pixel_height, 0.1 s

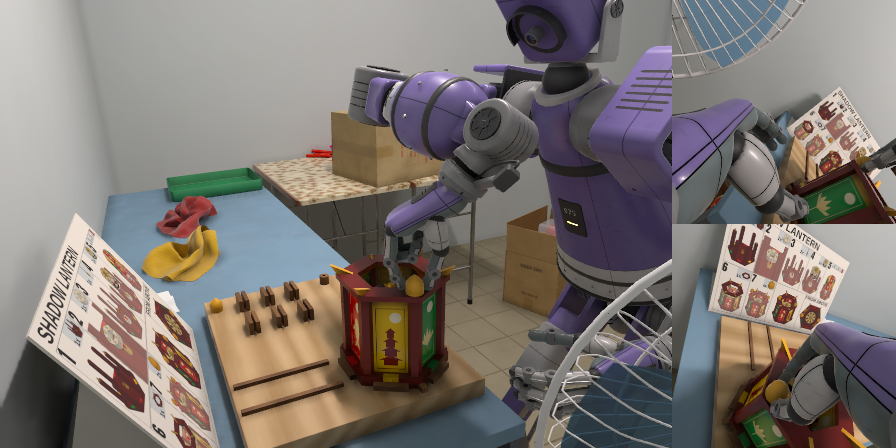R 91 295 607, 0 100 0, -98 0 18, 10, tips 12 30 125, 16 63 125, 7 45 70, -10 43 61. L 229 373 537, -83 7 55, 55 -11 83, 70, tips 15 -4 124, 21 -89 126, 4 -89 125, -12 -90 122. Base. Camera 486, -2 32 95, 100 5 0

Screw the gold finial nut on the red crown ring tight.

R413280192500500500502t504498500i499503500r500500500 L530354113500500500499t500500500i500501500m500500500r500500500 B500500500
